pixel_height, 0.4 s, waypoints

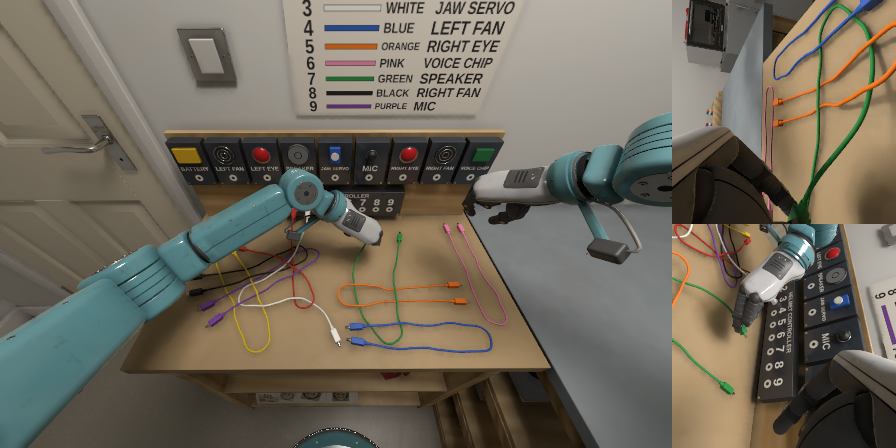R 272 300 313, 24 91 35, -82 0 57, 11, tips 15 29 124, 15 66 126, 6 43 74. L 80 423 368, 31 80 51, -85 -1 53, 0, tips 15 -37 124, 16 -58 125, 6 -35 72. Base. Head 0 46. Camera 494, 0 72 70, 100 0 0

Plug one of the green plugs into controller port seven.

R482214194500500500499t500500500i500501500m500500500 L366225076502441499501t502488496i502511496m500500500 B500500500 E501500
